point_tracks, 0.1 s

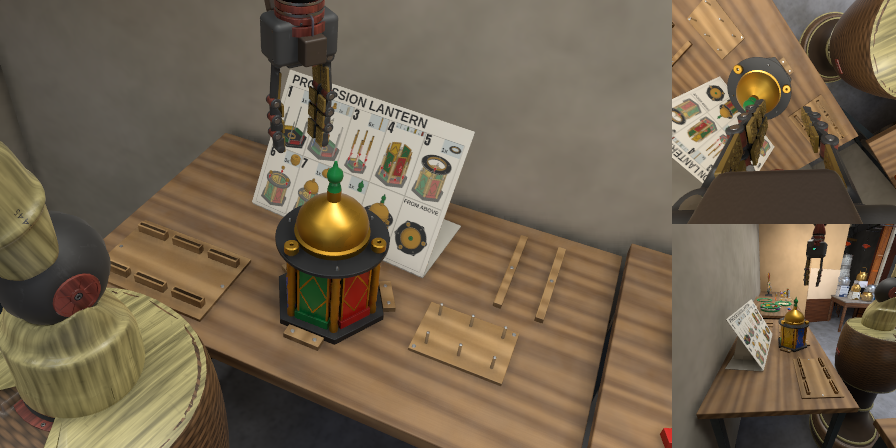R -54 -132 959, -4 76 65, -87 29 -40, 50. Base. Camera 929, 4 -76 -65
0: (298.1, 54.8, 0.881)
1: (318.9, 125.9, 0.973)
2: (275.9, 137.5, 0.945)
base: (0.000, 0.000, 0.000)

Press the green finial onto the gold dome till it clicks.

0: (297.8, 54.8, 0.880)
1: (318.6, 126.0, 0.972)
2: (275.5, 137.5, 0.944)
